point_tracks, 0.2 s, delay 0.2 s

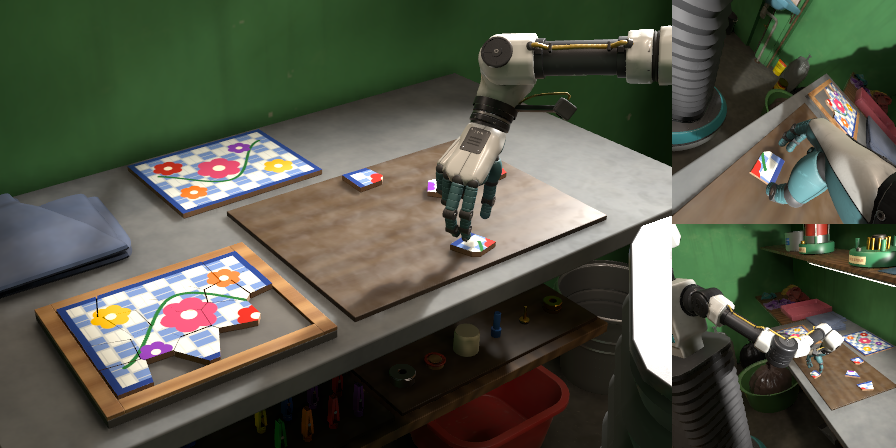R 203 -6 1405, 1 87 50, -60 40 -69, 55, tips 15 12 124, 24 82 126, 6 82 125, -10 40 66, -22 39 60. Base. Camera 1599, -1 -87 -49
0: (477.7, 145.4, 1.345)
1: (485.2, 209.1, 1.431)
2: (459.3, 229.7, 1.379)
3: (0.015, 0.012, 0.124)
4: (0.024, 0.082, 0.126)
5: (0.006, 0.082, 0.125)
6: (-0.010, 0.040, 0.066)
7: (-0.022, 0.039, 0.060)
base: (0.000, 0.000, 0.000)

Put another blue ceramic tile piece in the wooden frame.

0: (476.7, 149.4, 1.347)
1: (484.3, 212.8, 1.433)
2: (458.4, 233.5, 1.381)
7: (-0.021, 0.039, 0.059)
